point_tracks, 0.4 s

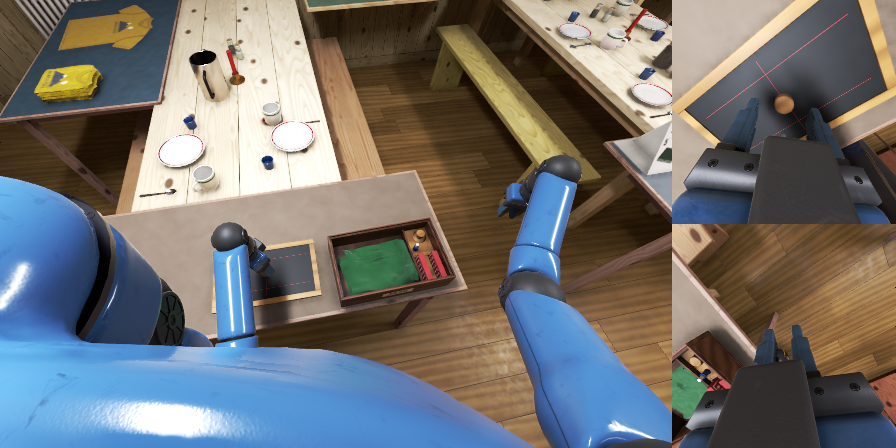R 506 -35 843, 4 36 93, 98 18 -11, 22. L -224 125 853, 8 41 91, 82 49 -30, 62. Base. Camera 867, 0 -51 -86
0: (530.4, 192.5, 0.732)
1: (498.8, 209.9, 0.846)
2: (513.5, 212.4, 0.841)
10: (245.4, 251.9, 0.744)
11: (270.5, 272.2, 0.840)
12: (250.1, 257.5, 0.865)
base: (0.000, 0.000, 0.000)

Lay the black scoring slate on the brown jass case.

0: (530.4, 192.4, 0.732)
1: (498.7, 209.9, 0.846)
2: (513.4, 212.4, 0.841)
10: (248.8, 257.3, 0.772)
11: (272.6, 276.2, 0.869)
12: (252.7, 262.0, 0.893)
